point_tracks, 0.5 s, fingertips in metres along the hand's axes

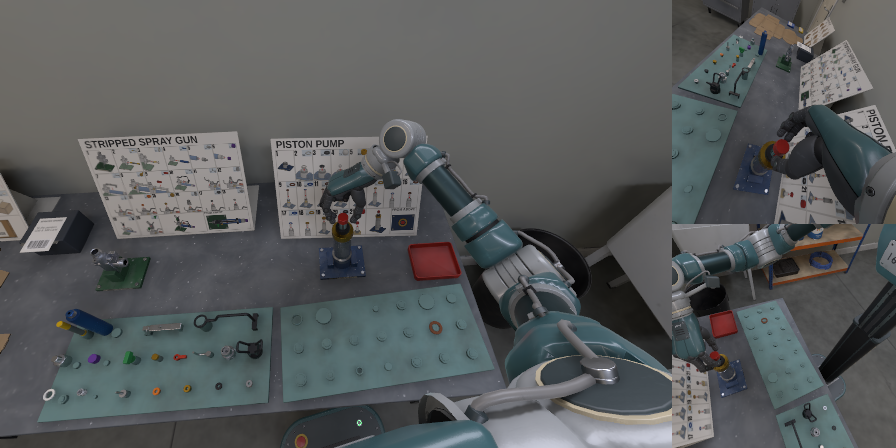R 17 -15 687, -2 74 68, -99 -9 8, 31, tips 15 24 125, 24 71 125, 6 70 125, -10 40 66, -21 39 60. Base. Head -15 55. Camera 783, 0 -57 -82
0: (344.3, 172.2, 0.606)
1: (353.3, 217.4, 0.685)
2: (331.4, 215.3, 0.689)
3 thumb: (0.015, 0.024, 0.125)
4 index: (0.024, 0.071, 0.125)
5 middle: (0.006, 0.070, 0.125)
6 ring: (-0.010, 0.040, 0.066)
7 little: (-0.021, 0.039, 0.060)
base: (0.000, 0.000, 0.000)
head: (-0.261, 0.959)

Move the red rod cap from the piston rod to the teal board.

0: (344.5, 172.2, 0.606)
1: (350.1, 217.0, 0.686)
2: (334.9, 215.6, 0.689)
3 thumb: (0.015, 0.031, 0.124)
4 index: (0.024, 0.063, 0.125)
5 middle: (0.006, 0.063, 0.125)
7 little: (-0.020, 0.039, 0.060)
head: (-0.260, 0.959)
